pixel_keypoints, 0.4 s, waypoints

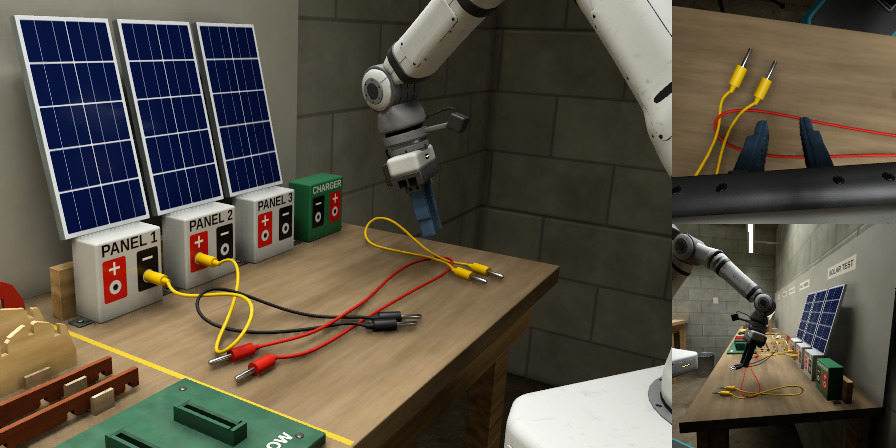R 147 3 1092, 29 95 13, -35 23 -91, 32. Camera 375, 3 -96 -26

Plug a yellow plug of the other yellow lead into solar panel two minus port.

R605410540635514510613522525
